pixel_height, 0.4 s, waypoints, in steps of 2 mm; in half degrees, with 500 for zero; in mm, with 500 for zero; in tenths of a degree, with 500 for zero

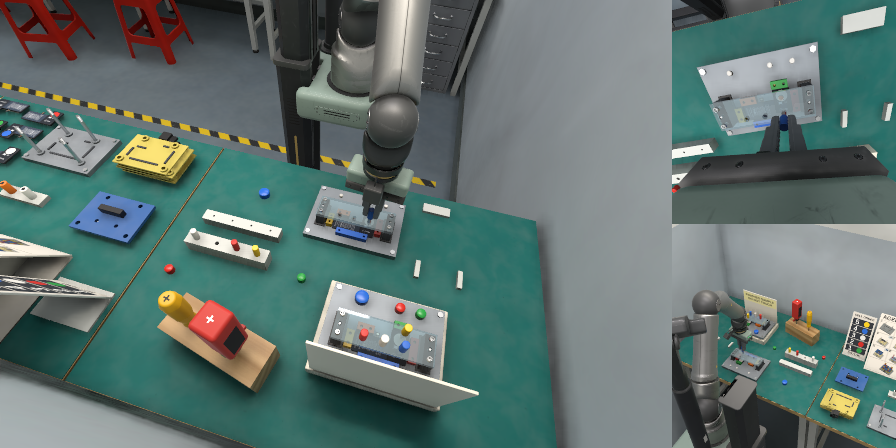R 95 527 390, 0 100 0, 93 0 -36, 11. Base. Camera 1440, 3 83 56, 100 -4 0

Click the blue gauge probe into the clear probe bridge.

R370211455500528500489 B500500500
